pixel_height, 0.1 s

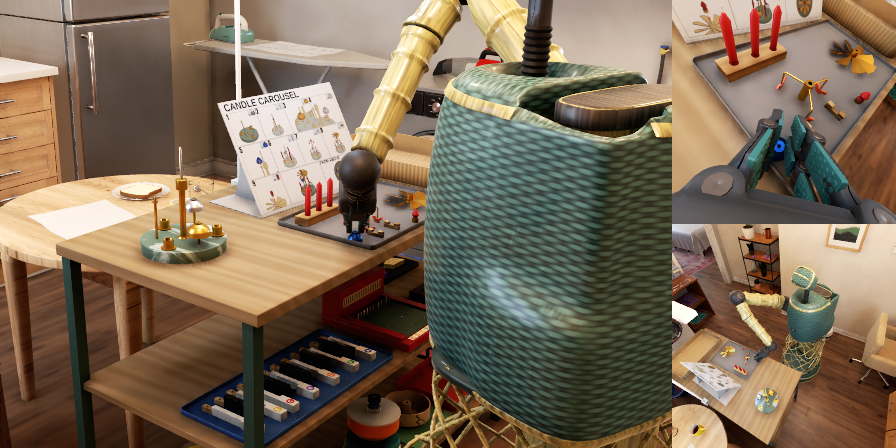R 57 655 1892, 0 71 71, 100 0 0, 14. Base. Camera 708, 1 33 94, 100 -2 0

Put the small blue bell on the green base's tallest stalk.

R354215063500500500486 B500500500
